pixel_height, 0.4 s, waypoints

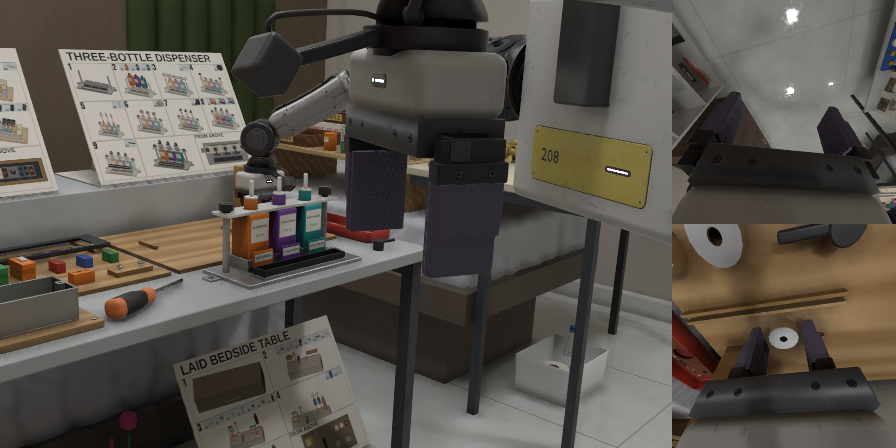R -145 367 1572, 0 100 0, -66 0 -75, 44. L 50 106 444, 0 100 0, -38 0 93, 94. Base. Camera 400, 1 23 97, 100 -4 0

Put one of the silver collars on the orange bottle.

R259224022500500500460 L412229294 B500500500
